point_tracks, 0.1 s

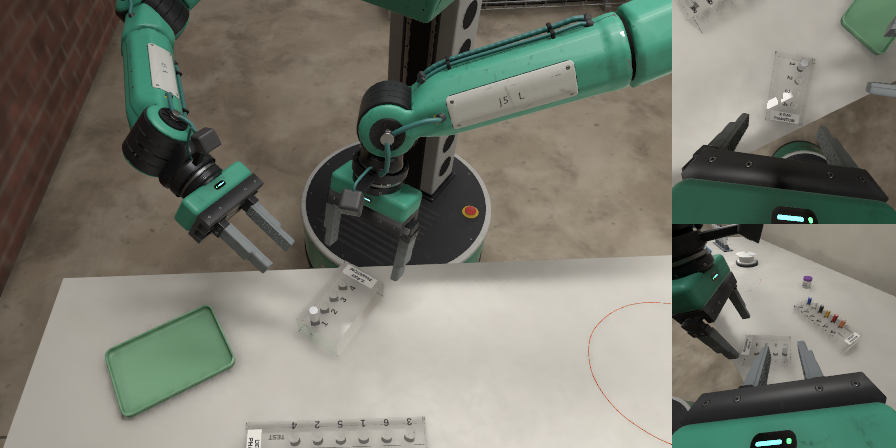R -82 36 709, 72 69 0, -51 53 -68, 40. L 39 40 760, -11 78 62, -82 -42 39, 100. Camera 706, -4 -63 -77
0: (205.7, 187.0, 0.710)
1: (285.1, 237.8, 0.730)
2: (258.3, 263.5, 0.689)
10: (376.1, 180.5, 0.686)
11: (328.2, 233.1, 0.784)
12: (400.0, 271.1, 0.736)

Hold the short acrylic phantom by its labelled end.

0: (214.4, 206.3, 0.728)
1: (294.6, 251.8, 0.734)
2: (265.7, 279.8, 0.699)
10: (375.9, 180.7, 0.686)
11: (328.0, 233.2, 0.784)
12: (399.7, 271.2, 0.737)
